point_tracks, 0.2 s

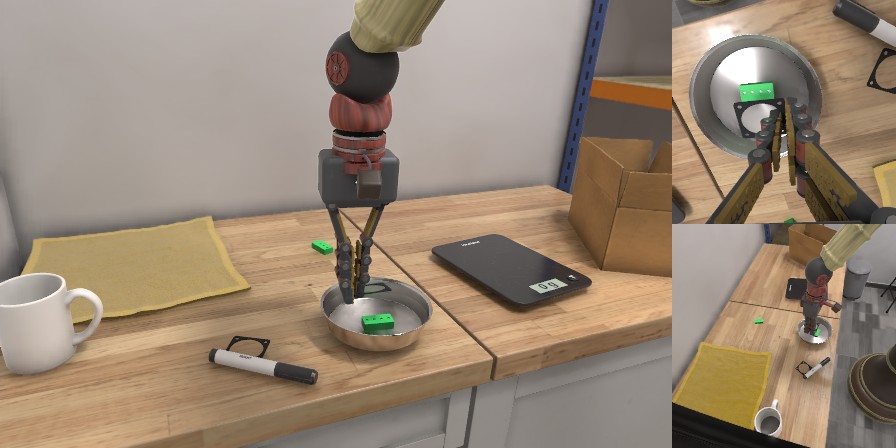R 22 80 665, -3 92 38, -99 3 -15, 3. Camera 390, 2 -93 -37
0: (355.5, 198.0, 0.620)
1: (360.1, 282.6, 0.667)
2: (343.3, 283.5, 0.664)

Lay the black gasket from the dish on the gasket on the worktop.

0: (323.7, 183.7, 0.603)
1: (330.2, 272.0, 0.649)
2: (314.8, 272.3, 0.647)
